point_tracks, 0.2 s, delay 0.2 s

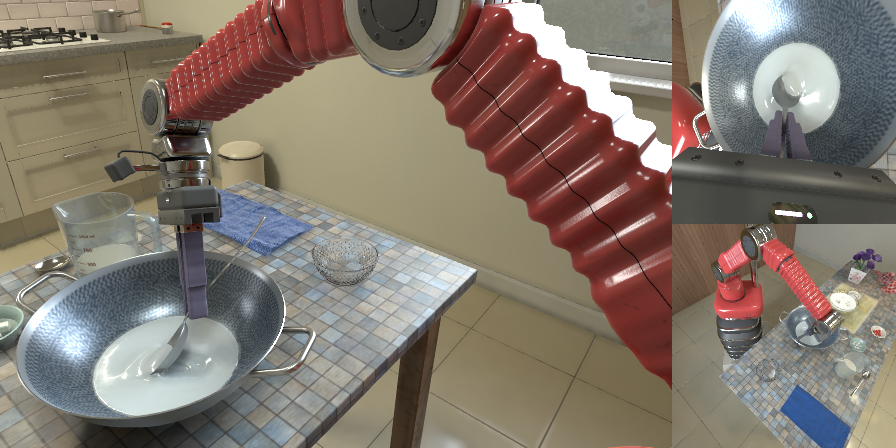R -194 117 667, 7 100 6, -55 -1 83, 8. Camera 1290, 2 -88 -47
0: (186.9, 221.0, 0.660)
1: (198.0, 308.9, 0.655)
2: (191.7, 305.8, 0.679)

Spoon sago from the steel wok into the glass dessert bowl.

0: (162.0, 222.0, 0.672)
1: (175.2, 307.8, 0.659)
2: (172.4, 307.1, 0.677)
